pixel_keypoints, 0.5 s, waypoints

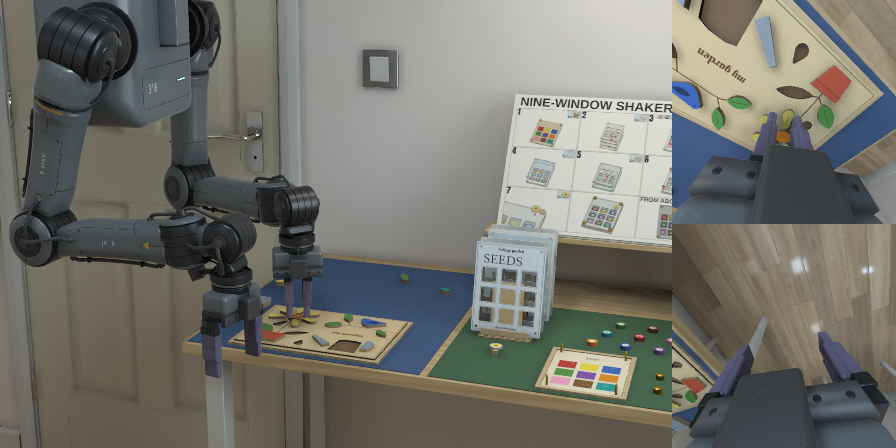R -169 222 1696, 1 96 26, -55 22 -81, 94. L -73 166 1988, 1 97 26, -100 3 -8, 22. Base. Camera 720, 0 -97 -26

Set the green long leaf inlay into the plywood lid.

R395596500 L516503567505587566528586566
